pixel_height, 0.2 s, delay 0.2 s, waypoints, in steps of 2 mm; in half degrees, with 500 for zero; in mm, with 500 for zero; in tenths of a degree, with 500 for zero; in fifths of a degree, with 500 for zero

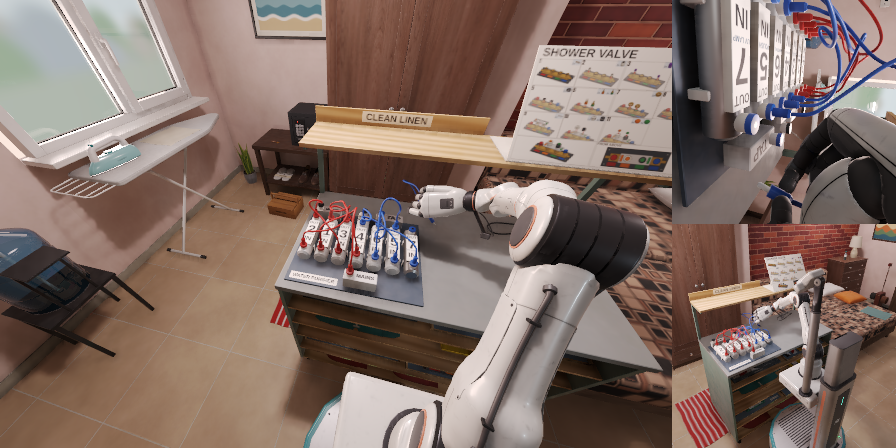R 326 561 687, -11 59 80, -99 0 -13, 0, tips 26 52 154, 26 78 156, 9 64 89, -14 61 79, -32 59 72. Base. Head 14 43. Camera 1541, 0 69 73, 100 0 0

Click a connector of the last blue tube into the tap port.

R393202490507503500501t505525486i506477486r500500500l500500500
